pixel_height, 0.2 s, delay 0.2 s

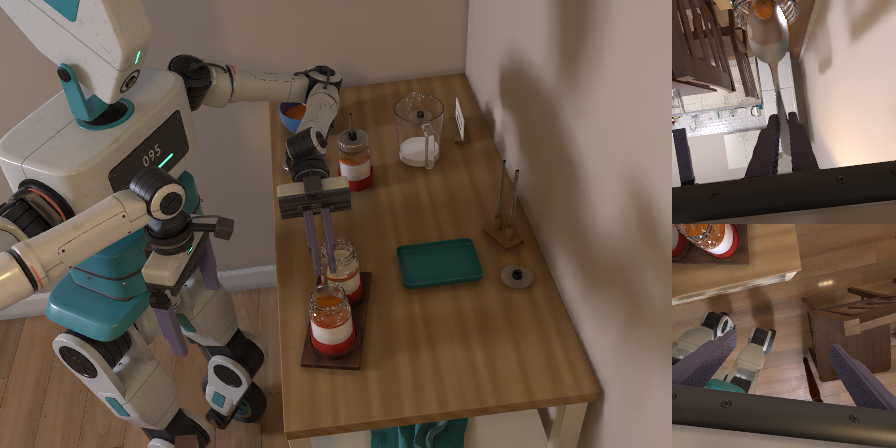R -299 901 788, 0 100 0, -25 0 -97, 128. L -90 906 887, 12 28 -95, 99 0 13, 13. Base. Camera 1163, -5 67 74, 100 8 0

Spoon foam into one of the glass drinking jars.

R195313262 L324266254500500500487 B500500500
